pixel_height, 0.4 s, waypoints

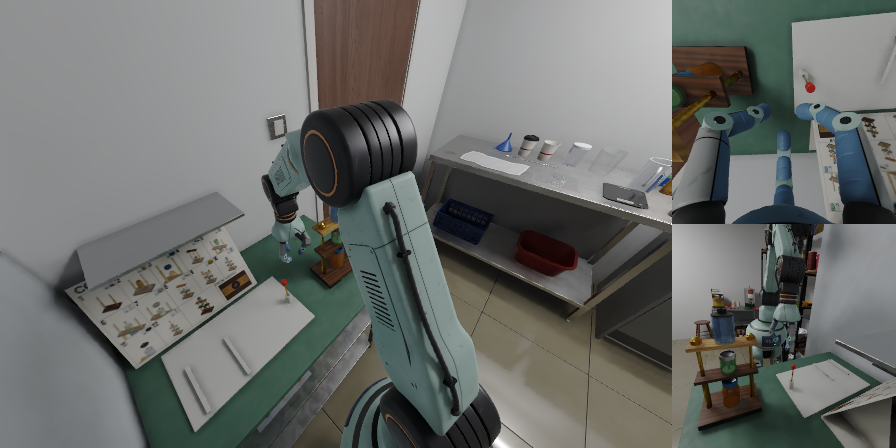R -142 539 502, -1 100 4, -97 0 -23, 33, tips 0 -24 146, 21 12 146, -21 12 146. Base. Camera 781, 0 64 77, 100 0 0

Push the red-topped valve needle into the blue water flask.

R281274169501500501501t500500500i500500500m500500500
